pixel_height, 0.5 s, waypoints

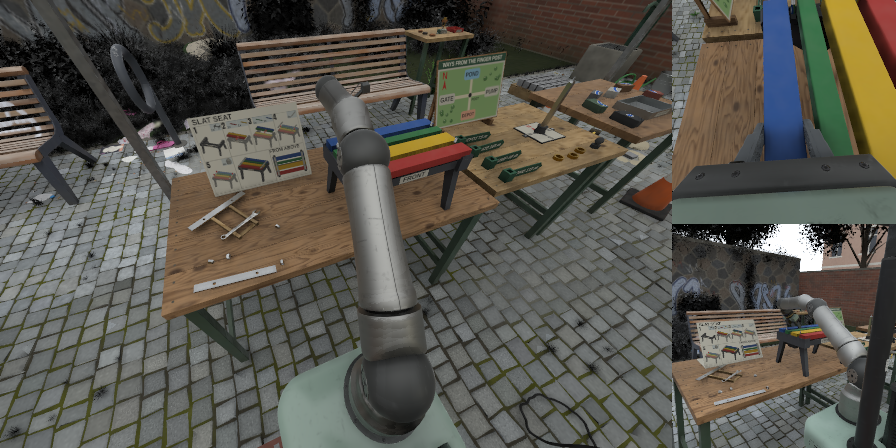R 113 435 810, 60 76 26, 40 -1 -92, 50. Camera 678, 0 75 67, 100 0 0

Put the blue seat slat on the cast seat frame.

R366134243500499500515
